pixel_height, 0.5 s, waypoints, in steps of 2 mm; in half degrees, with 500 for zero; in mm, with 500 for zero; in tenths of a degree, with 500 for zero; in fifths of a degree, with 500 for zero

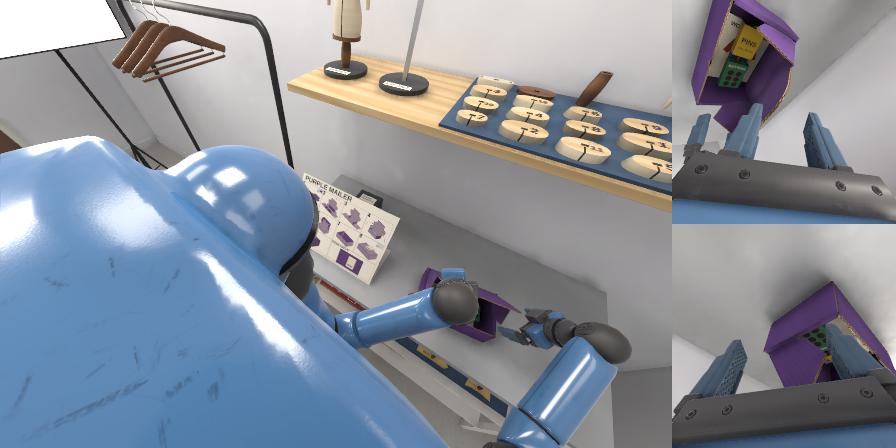R 546 710 186, 2 91 41, -87 22 -45, 94. L 325 576 256, 47 73 50, -6 -54 84, 50. Base. Head 54 52. Camera 1683, 0 78 62, 100 0 0

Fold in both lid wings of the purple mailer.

R501317470482441518500 L474275569523545532500 B500500500
